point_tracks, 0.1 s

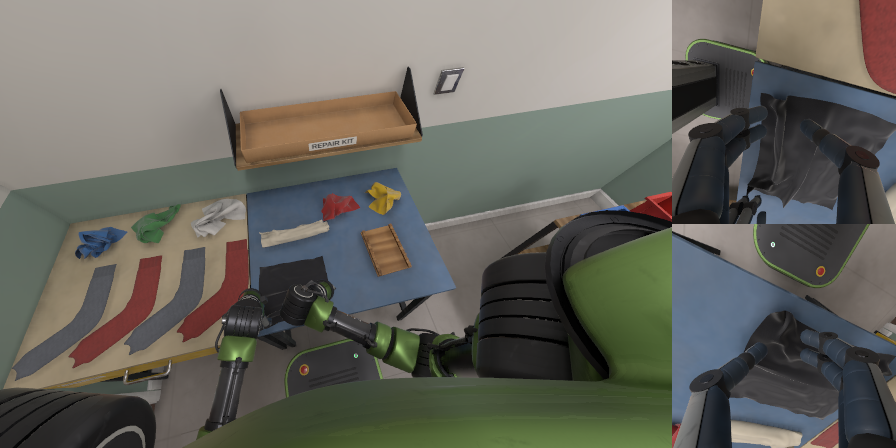R -54 262 815, -6 47 88, -73 58 -36, 36, tips 0 -27 146, 12 27 147, -12 25 146. L -238 293 794, 2 53 85, -37 -79 49, 36, tips 0 27 145, 12 -26 147, -12 -26 147. Base. Camera 1669, 0 -53 -85
0: (319.1, 292.9, 0.710)
1: (325.2, 295.1, 0.826)
2: (312.6, 306.7, 0.805)
3: (0.000, -0.027, 0.146)
4: (0.012, 0.027, 0.147)
5: (-0.012, 0.025, 0.146)
10: (250.8, 303.4, 0.692)
11: (260.4, 304.2, 0.807)
12: (264.3, 320.7, 0.780)
13: (0.000, 0.027, 0.145)
14: (0.012, -0.026, 0.147)
15: (-0.012, -0.026, 0.147)
base: (0.000, 0.000, 0.000)

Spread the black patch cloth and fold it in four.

0: (320.0, 287.8, 0.710)
1: (324.9, 290.0, 0.827)
2: (314.4, 303.8, 0.803)
3: (0.000, -0.028, 0.146)
5: (-0.012, 0.026, 0.147)
10: (249.9, 298.6, 0.691)
11: (259.8, 300.1, 0.807)
12: (263.3, 316.5, 0.779)
14: (0.012, -0.027, 0.147)
